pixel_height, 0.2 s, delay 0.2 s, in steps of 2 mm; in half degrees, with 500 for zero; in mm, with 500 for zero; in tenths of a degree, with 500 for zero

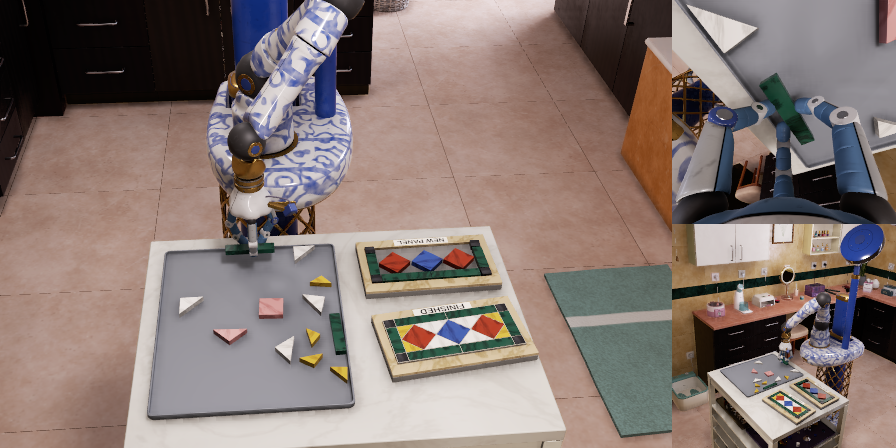R -161 1128 1398, 0 100 0, -80 0 -60, 25, tips 0 -20 146, 20 11 147, -17 9 145. Base. Camera 2001, 1 61 79, 100 -1 0

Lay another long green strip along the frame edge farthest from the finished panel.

R309240437500500500485t500503499i493495497m504499498 B500500500
